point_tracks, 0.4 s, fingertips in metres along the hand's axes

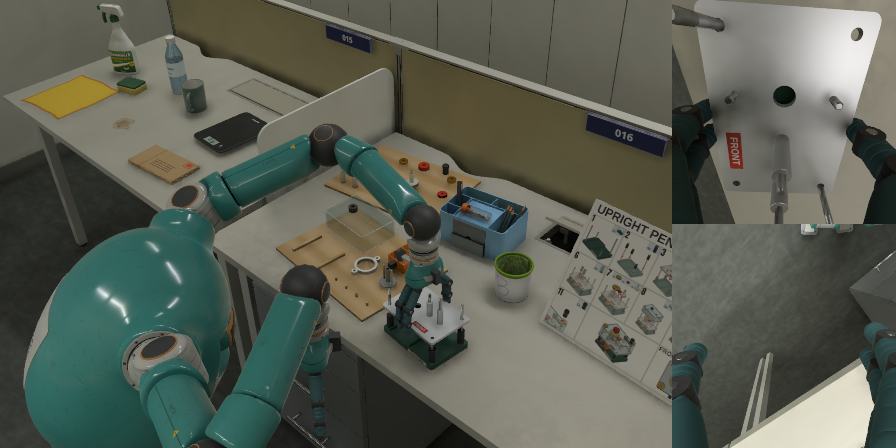R -29 284 1257, 7 80 59, -6 -59 81, 126, tips 0 -75 146, 12 74 147, -12 74 147. L 193 187 1601, 10 81 58, 80 -41 44, 104, tips 0 59 146, 12 -61 148, -12 -61 148. Base. Camera 1196, -7 -80 -59
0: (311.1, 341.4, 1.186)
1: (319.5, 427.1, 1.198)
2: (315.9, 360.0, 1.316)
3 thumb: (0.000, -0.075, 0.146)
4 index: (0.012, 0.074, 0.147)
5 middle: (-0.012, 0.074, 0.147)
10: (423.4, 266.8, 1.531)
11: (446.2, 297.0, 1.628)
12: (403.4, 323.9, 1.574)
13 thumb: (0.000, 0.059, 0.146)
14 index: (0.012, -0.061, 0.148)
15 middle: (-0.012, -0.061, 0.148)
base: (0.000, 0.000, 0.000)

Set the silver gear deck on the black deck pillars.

0: (311.0, 341.5, 1.186)
1: (319.4, 427.1, 1.198)
2: (315.8, 360.1, 1.316)
10: (423.0, 275.8, 1.546)
11: (443.3, 306.8, 1.639)
12: (405.9, 330.5, 1.591)
13 thumb: (0.000, 0.033, 0.147)
14 index: (0.012, -0.039, 0.149)
15 middle: (-0.012, -0.040, 0.150)
